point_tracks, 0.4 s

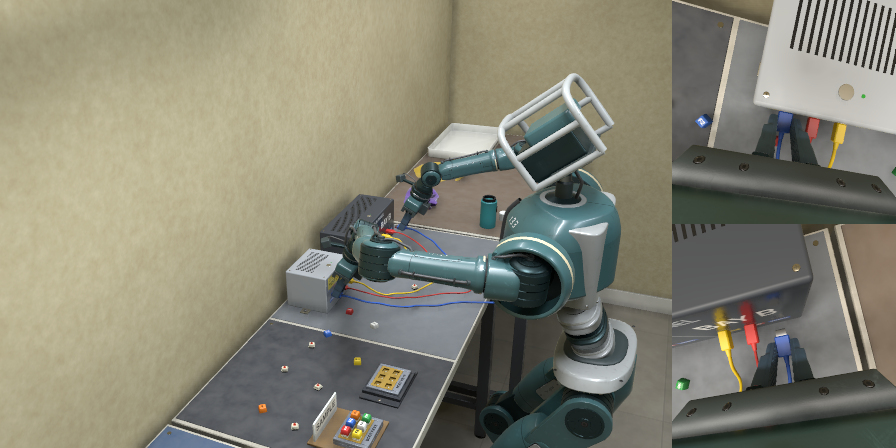R 220 3 2311, -35 75 56, 43 -40 81, 19. L 7 183 1948, -33 77 55, 42 -40 81, 19. Base. Camera 1066, -3 -90 -43
0: (417.9, 195.5, 2.244)
1: (400.4, 226.4, 2.296)
2: (404.6, 221.5, 2.327)
10: (352.4, 257.2, 1.882)
11: (340.5, 286.3, 1.964)
12: (334.6, 293.1, 1.932)
base: (0.000, 0.000, 0.000)

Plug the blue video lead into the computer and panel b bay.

0: (414.5, 195.1, 2.249)
1: (398.2, 224.7, 2.308)
2: (400.4, 222.2, 2.324)
10: (352.9, 257.4, 1.882)
11: (339.9, 288.2, 1.956)
12: (336.9, 291.7, 1.940)
